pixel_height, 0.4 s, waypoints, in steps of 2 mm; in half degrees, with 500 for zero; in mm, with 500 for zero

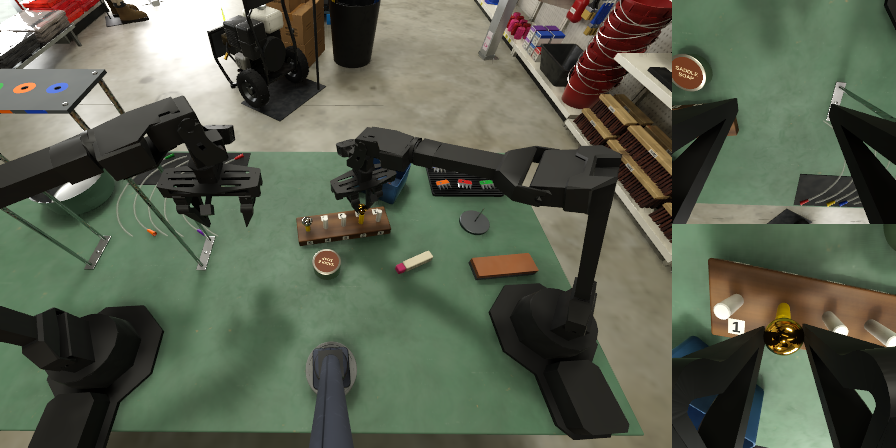R 65 568 453, 1 100 0, -92 1 -39, 27. L -198 421 304, -4 100 -5, -100 -4 -5, 66. Camera 1418, 0 82 57, 100 0 0

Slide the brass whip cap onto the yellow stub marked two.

R361208421500500500490 L226219498
